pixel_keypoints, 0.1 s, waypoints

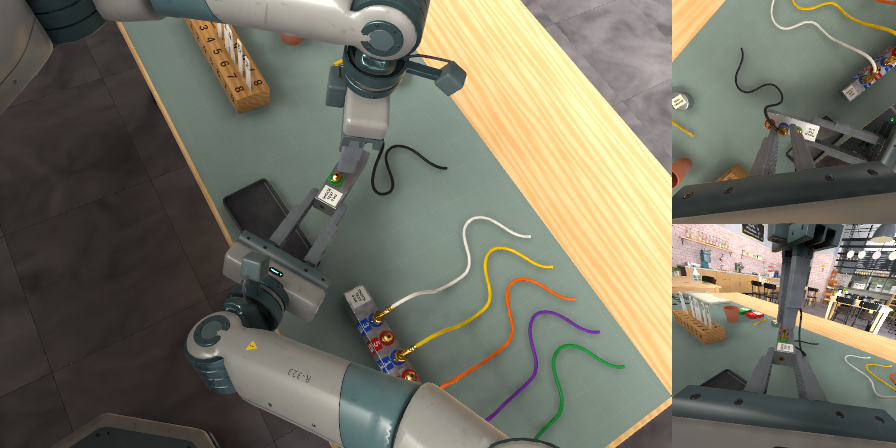R -15 -25 721, 42 -65 64, 87 48 -9, 35. L 17 -97 708, -13 40 91, -7 91 -41, 21. Camera 731, 13 -40 -91

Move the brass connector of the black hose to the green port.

R447559500475461498502483500 L525317500512405507510387494
